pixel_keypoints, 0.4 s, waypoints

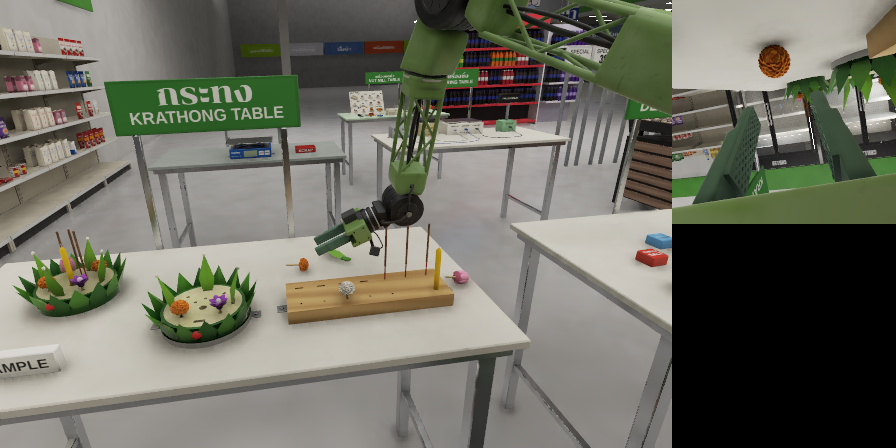R -49 58 1014, -89 45 10, 9 40 -91, 49. Base. Camera 490, -3 -93 -36

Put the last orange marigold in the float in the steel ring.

R504535514464552522462570522
